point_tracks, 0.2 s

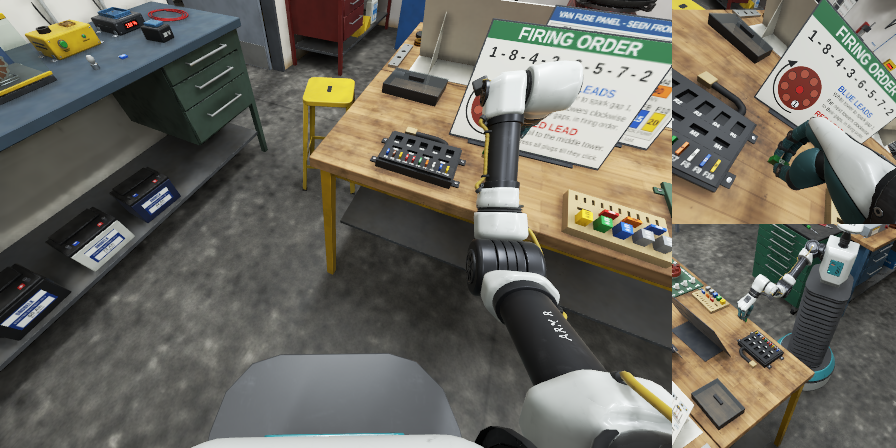R 388 -191 648, 0 59 81, 46 -72 52, 4, tips 15 37 124, 23 56 125, 7 56 125, -10 43 56, -22 41 51. Base. Camera 531, 0 -59 -81
0: (518.2, 99.5, 0.551)
1: (490.3, 149.2, 0.642)
2: (491.7, 143.6, 0.654)
3: (0.015, 0.037, 0.124)
4: (0.023, 0.056, 0.125)
5: (0.007, 0.056, 0.125)
6: (-0.010, 0.043, 0.056)
7: (-0.022, 0.041, 0.051)
base: (0.000, 0.000, 0.000)

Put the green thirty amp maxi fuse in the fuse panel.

0: (491.4, 91.7, 0.564)
1: (467.8, 141.1, 0.656)
2: (469.3, 136.7, 0.666)
3: (0.016, 0.048, 0.121)
4: (0.023, 0.051, 0.123)
5: (0.006, 0.049, 0.122)
